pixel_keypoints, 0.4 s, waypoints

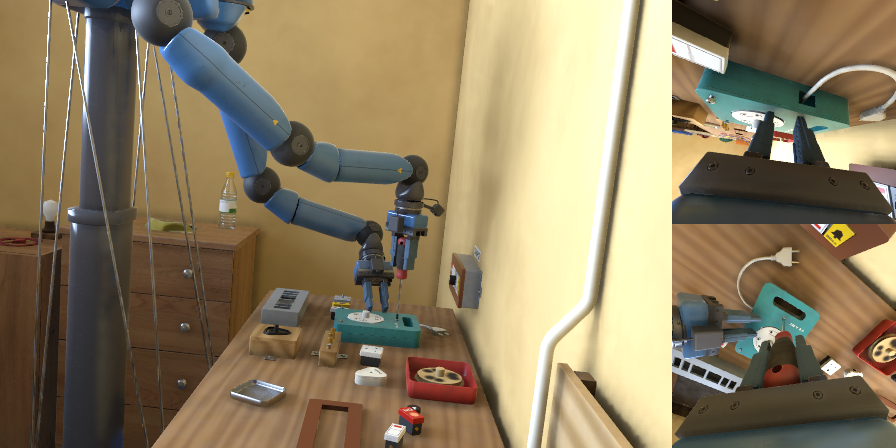R 160 94 1659, -9 99 13, 63 16 -76, 33. L 104 206 1735, 6 80 -60, 98 6 18, 29. Base. Camera 489, 9 -99 -14

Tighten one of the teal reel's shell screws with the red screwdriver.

R570481500561554491569556508 L536562500550622501529621500 B500500500
